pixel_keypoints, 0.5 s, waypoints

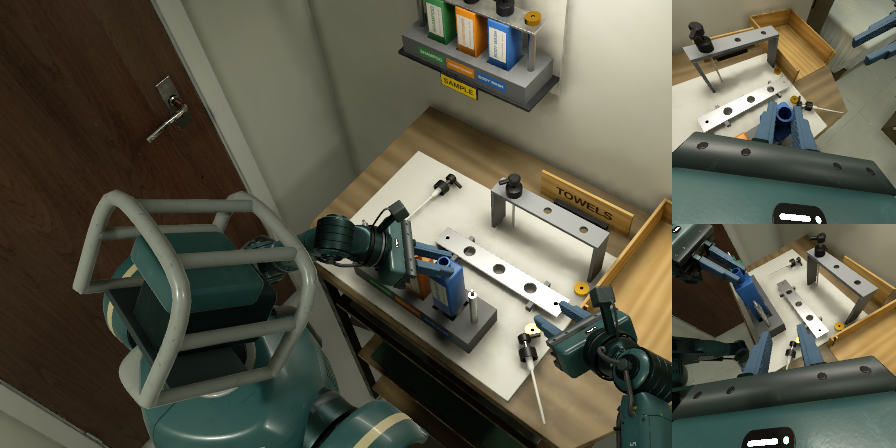R 339 144 1031, -24 -23 94, 88 -47 11, 36. L 187 69 1145, 91 22 35, 2 81 -59, 21. Base. Camera 1203, -20 -57 -80

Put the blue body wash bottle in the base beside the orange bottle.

R762683500699649500729623500 L547539508609574509607548506 B500500500
